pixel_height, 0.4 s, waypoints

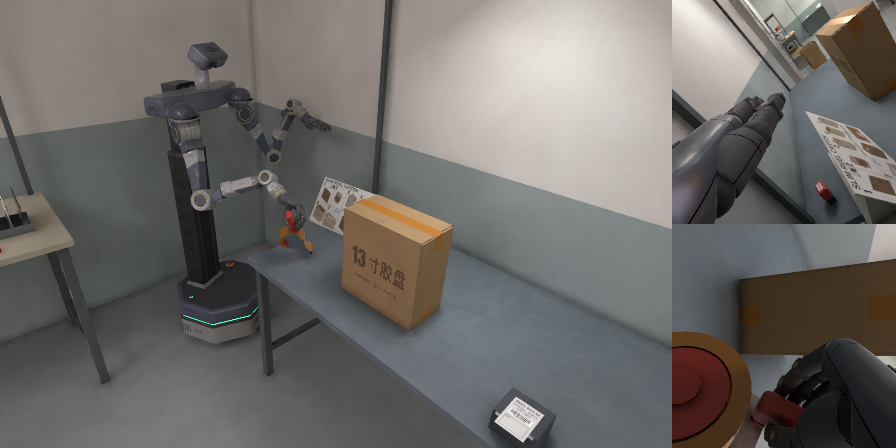R -151 805 1500, 2 75 -66, 100 -8 -5, 16, tips 14 30 124, 21 62 125, 4 61 125, -11 60 119, -27 59 109. L -94 614 2111, 29 91 -31, -62 43 66, 29, tips 55 -104 74, 27 -143 97, 4 -153 102, -18 -145 97, -40 -123 85. Base. Camera 996, 1 46 89, 100 -2 0

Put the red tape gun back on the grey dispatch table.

R293236154524543494485t494527489i499488496m500492496r500497499l499499500 L314138382500500500499i500500500m500500500r500500501l500500500 B500501500
